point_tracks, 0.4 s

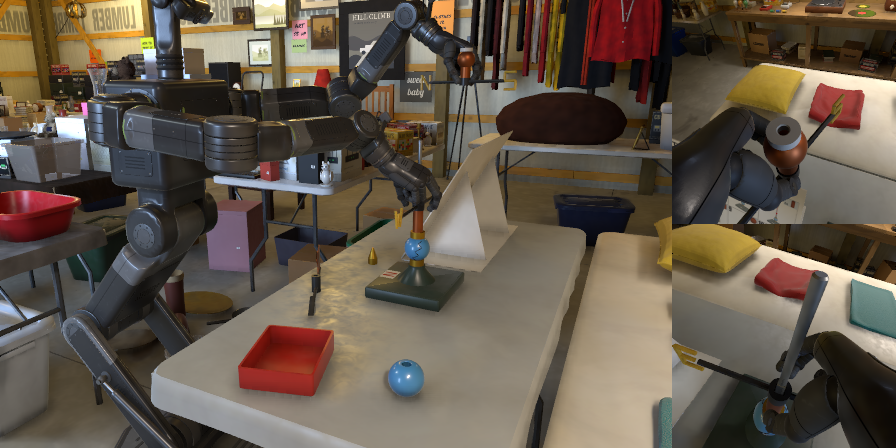R 189 -49 1232, 22 76 62, 88 12 -46, 45, tips 15 17 124, 24 77 125, 7 77 125, -10 40 66, -21 39 60. L 315 -355 1314, 10 96 -27, -99 6 -16, 21, tips 15 -28 124, 23 -63 125, 6 -65 125, -10 -43 56, -22 -42 51. Base. Camera 510, -1 -96 -27
0: (410.4, 158.3, 1.158)
1: (403.9, 200.3, 1.247)
2: (431.0, 203.3, 1.217)
3: (0.015, 0.017, 0.124)
4: (0.024, 0.077, 0.125)
5: (0.007, 0.077, 0.125)
6: (-0.010, 0.040, 0.066)
7: (-0.021, 0.039, 0.060)
10: (456.0, 35.2, 1.347)
11: (456.1, 77.8, 1.311)
12: (471.8, 77.5, 1.317)
13: (0.015, -0.028, 0.124)
14: (0.023, -0.063, 0.125)
15: (0.006, -0.065, 0.125)
16: (-0.010, -0.043, 0.056)
17: (-0.022, -0.042, 0.051)
base: (0.000, 0.000, 0.000)

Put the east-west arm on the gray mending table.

0: (409.9, 158.1, 1.158)
1: (404.8, 200.3, 1.245)
2: (429.1, 202.9, 1.218)
3: (0.015, 0.022, 0.124)
4: (0.024, 0.072, 0.125)
5: (0.007, 0.072, 0.125)
10: (455.9, 35.0, 1.345)
11: (458.9, 77.5, 1.311)
12: (468.9, 77.3, 1.315)
13: (0.017, -0.049, 0.117)
14: (0.022, -0.054, 0.122)
15: (0.006, -0.054, 0.121)
16: (-0.011, -0.043, 0.056)
